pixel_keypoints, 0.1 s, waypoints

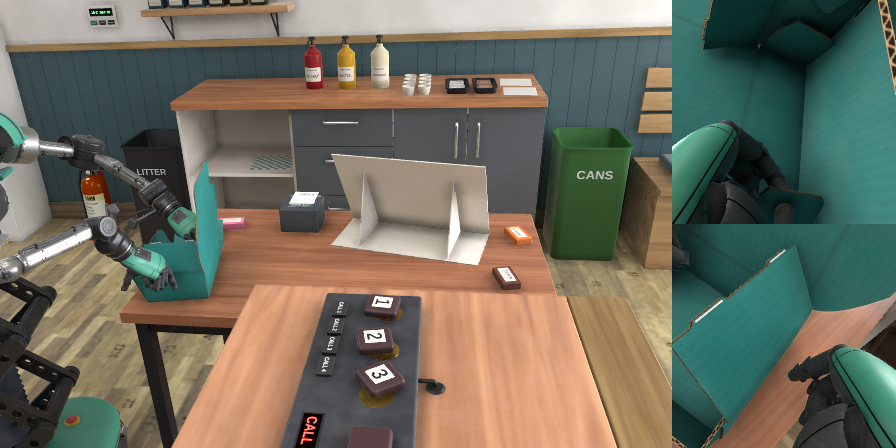R -448 152 1477, -17 77 61, 97 1 25, 71, tips 15 -12 123, 16 105 124, 6 44 75, -10 40 67, -21 39 60. L -368 79 1701, 53 73 43, -49 -15 86, 0, tips 16 -34 107, 19 -49 108, 6 -46 60, -10 -43 56, -22 -42 51. Base. Camera 814, -5 -90 -43

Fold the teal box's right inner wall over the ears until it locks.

R306536500296593505331591497t499499500i500500500m500500500r500500500l500500500 L341507506367554506369556506t504486490i505518484m500501502r500500500l501500500 B500500501
